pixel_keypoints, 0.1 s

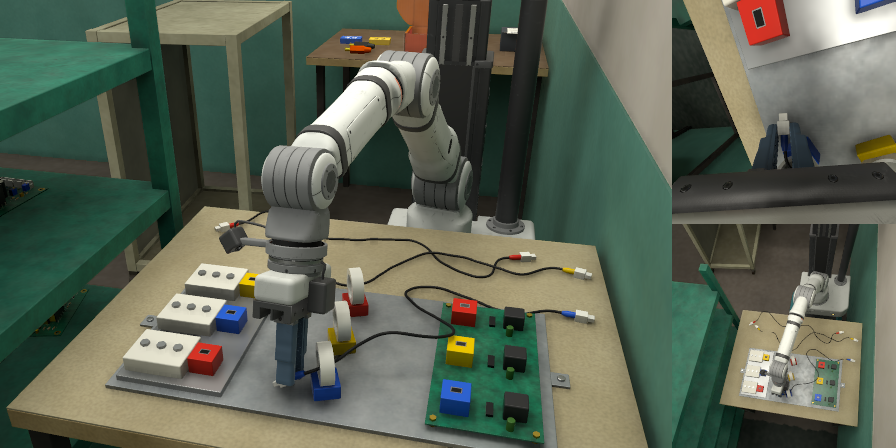R -53 170 737, -6 99 13, 37 -10 93, 13. Base. Camera 519, 0 -89 -45

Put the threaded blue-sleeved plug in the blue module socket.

R443548518436704513446698495 B500500500
